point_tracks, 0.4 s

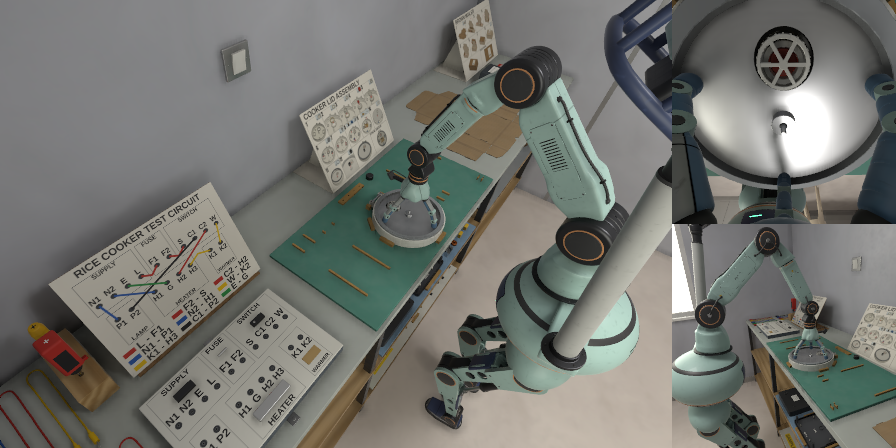R 243 -37 1284, -3 67 74, 93 -27 27, 142, tips 0 -90 142, 78 45 141, -78 45 141. Base. Camera 967, 4 -67 -74
0: (414.9, 185.2, 1.194)
1: (386.7, 218.4, 1.262)
2: (429.4, 205.7, 1.306)
3: (0.000, -0.090, 0.142)
4: (0.078, 0.045, 0.141)
5: (-0.078, 0.045, 0.141)
base: (0.000, 0.000, 0.000)

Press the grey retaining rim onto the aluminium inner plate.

0: (415.7, 183.3, 1.189)
1: (386.9, 216.6, 1.255)
2: (429.7, 204.4, 1.301)
3: (0.000, -0.099, 0.135)
4: (0.086, 0.050, 0.135)
5: (-0.086, 0.050, 0.135)
